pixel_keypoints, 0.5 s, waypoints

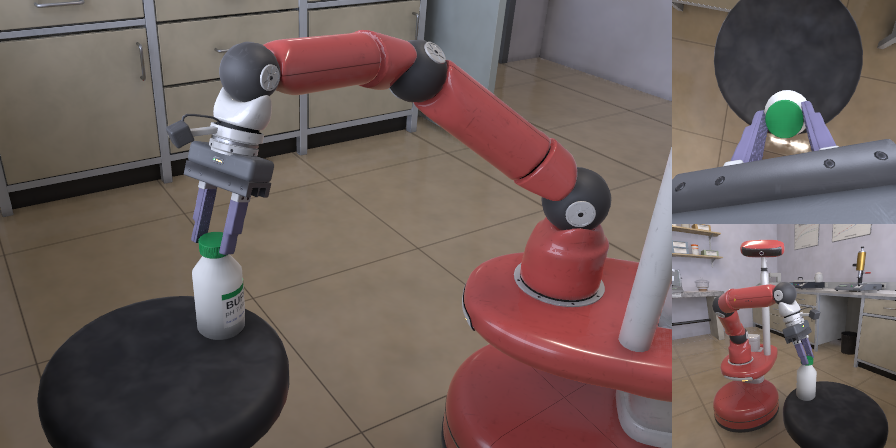R -163 20 908, -24 96 17, -82 -29 50, 41. Camera 1167, 2 -87 -48

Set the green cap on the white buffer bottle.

R404408493384545502369519510
